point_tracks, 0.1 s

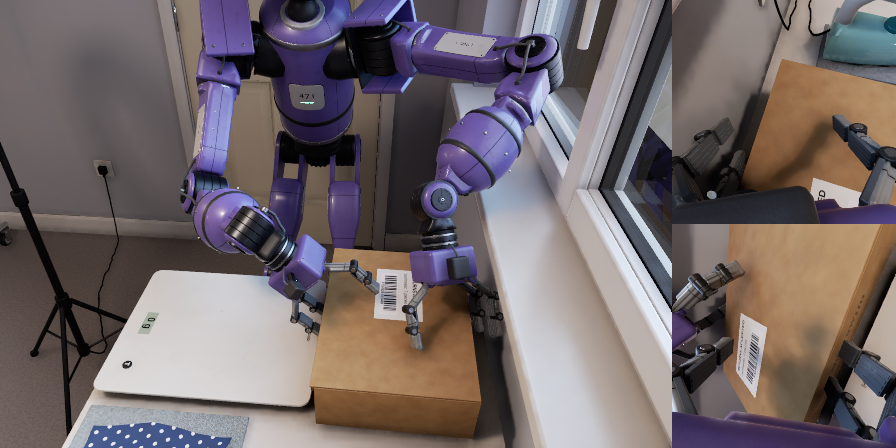R 29 159 985, 72 60 34, -68 54 50, 128. L 205 205 910, 13 99 -1, -94 12 -33, 128. Camera 1585, 1 -81 -59
0: (303.3, 270.8, 0.944)
1: (378.7, 288.1, 0.949)
2: (324.3, 324.0, 1.022)
10: (442.7, 272.4, 0.911)
11: (414.7, 349.0, 0.885)
12: (487.7, 332.3, 0.934)

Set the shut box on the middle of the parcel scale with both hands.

0: (302.1, 260.6, 0.933)
1: (379.0, 276.3, 0.935)
2: (325.5, 315.1, 1.009)
10: (434.9, 262.4, 0.900)
11: (406.7, 339.9, 0.873)
12: (479.8, 323.2, 0.925)
